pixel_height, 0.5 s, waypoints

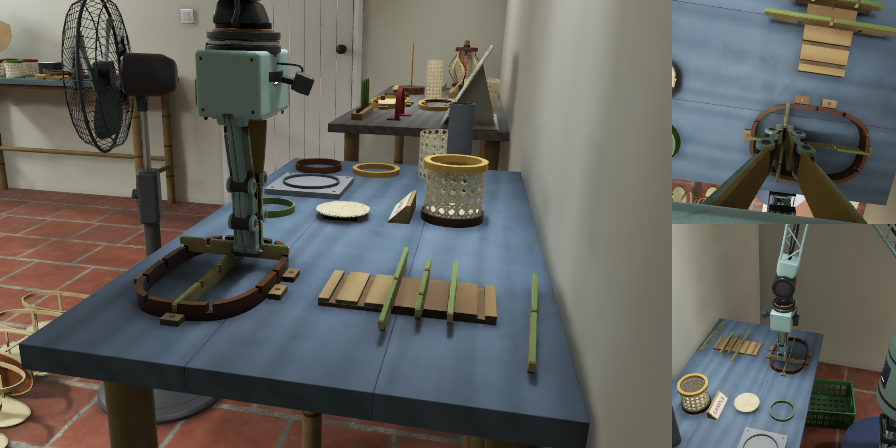R -113 265 790, 0 100 0, -22 0 -98, 5. Camera 310, 1 30 95, 100 -2 0

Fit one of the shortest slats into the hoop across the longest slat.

R247237040500499500495
